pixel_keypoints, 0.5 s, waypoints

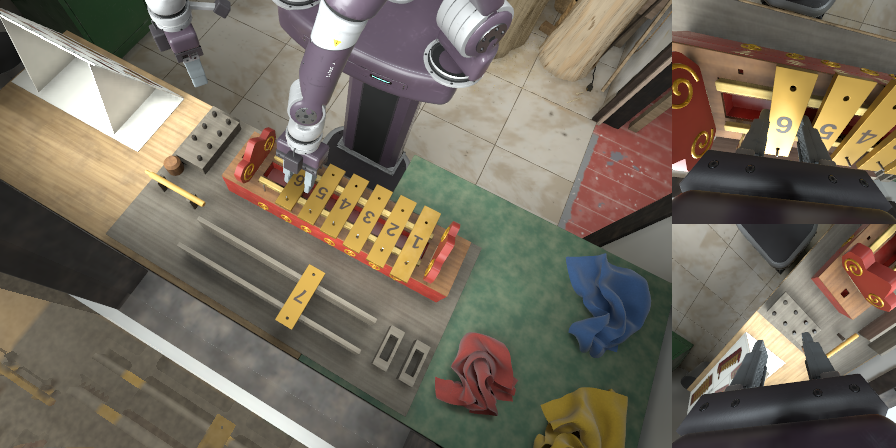R -291 -319 811, -4 35 94, 44 85 -30, 50. L -81 -97 874, -14 51 85, 88 46 -14, 40. Base. Camera 1675, 5 -35 -93

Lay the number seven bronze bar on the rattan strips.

L467375494477442493448419496 B500500500
